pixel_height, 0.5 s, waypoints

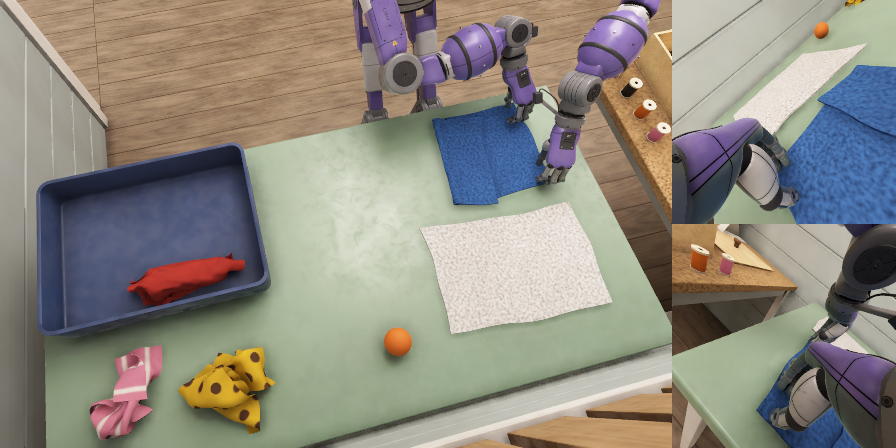R 492 1023 745, 0 100 0, 47 0 -88, 27, tips 15 26 125, 21 68 126, 4 68 126, -12 67 122. L 537 1024 557, 0 100 0, 7 0 100, 29, tips 15 -23 125, 21 -67 126, 4 -67 125, -13 -67 121. Base. Camera 1040, 1 93 37, 100 -1 0

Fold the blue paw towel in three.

R512111013500500501479t500510499i500488499m500490499r500490500 L538168013501500500482t500490500i500510500m500509501r500510500 B500500500
